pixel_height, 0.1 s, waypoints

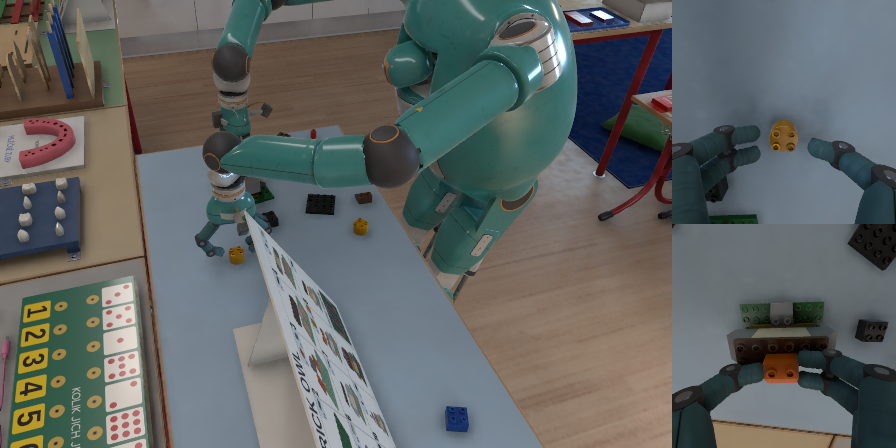R -200 724 1043, -4 100 -1, 50 1 -86, 29, tips 0 -26 128, 12 20 129, -12 20 130. L -177 779 817, 0 100 1, -92 0 -39, 45, tips 0 32 130, 12 -31 131, -12 -31 131. Base. Camera 804, 2 65 76, 100 -3 0

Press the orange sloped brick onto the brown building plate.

R236162080501500498503t500498499i500502500m500502500 L236253016500498500497t500500500i500502499m500502499 B500500501
